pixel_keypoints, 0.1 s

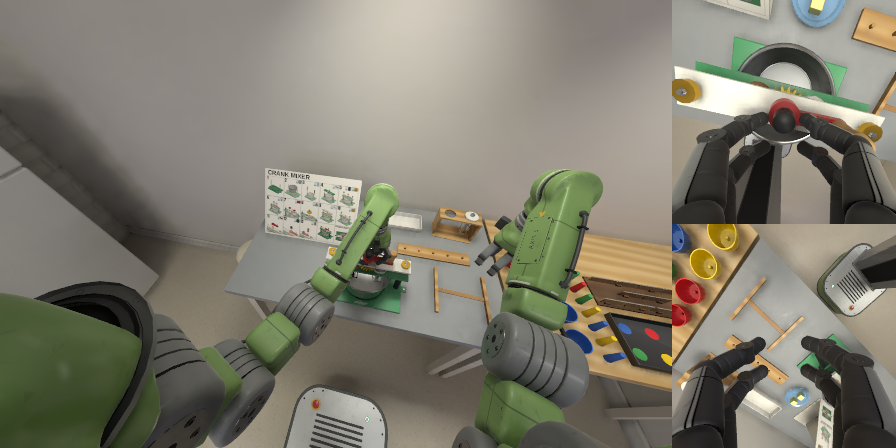R 428 104 612, 0 66 75, -85 39 -35, 39, tips 18 -28 147, 18 27 147, -18 27 147, -18 -27 147. L 112 109 734, 0 66 75, 100 0 0, 33, tips 19 24 147, 18 -25 147, -18 -24 146, -18 24 146. Base. Camera 832, 0 -66 -75

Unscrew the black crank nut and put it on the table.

R682514499662547502647563497t500500500i500501500m500501500r500499500 L536514499539549497526548501t500500500i500500499m500500500r500500500 B500500500
